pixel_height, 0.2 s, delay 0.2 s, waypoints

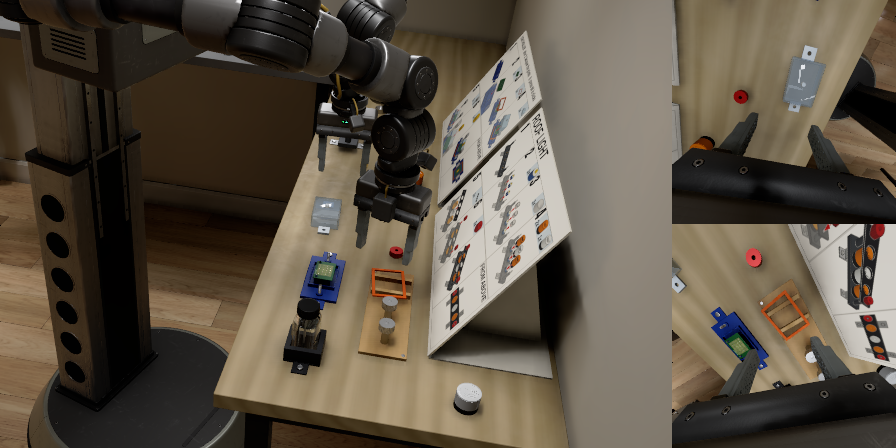R 142 671 981, -1 100 0, 89 1 -45, 72. L 77 682 1266, 1 100 0, -100 1 9, 70. Base. Camera 773, 5 54 84, 100 -9 0

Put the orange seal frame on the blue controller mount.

R388264054500449499500 L342166091 B500500500
